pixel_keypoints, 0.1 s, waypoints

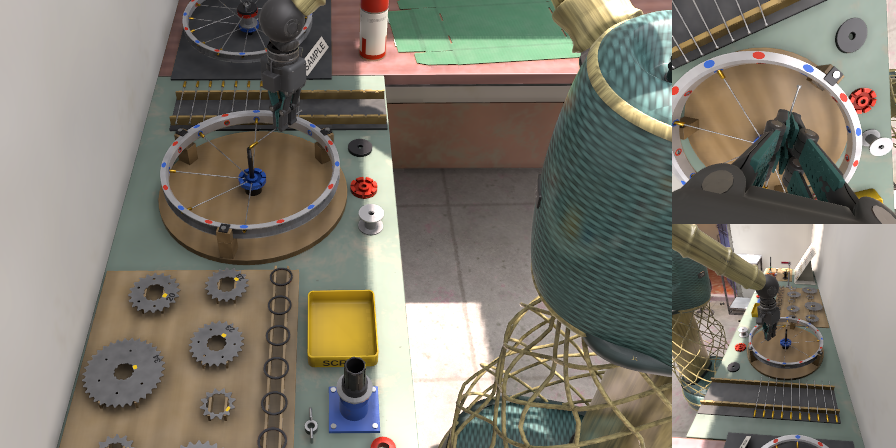R -109 -225 1584, -2 74 68, 81 42 -42, 1. Base. Camera 1130, 0 -70 -72

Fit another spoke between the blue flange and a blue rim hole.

R442279485441352483447354487 B500500500
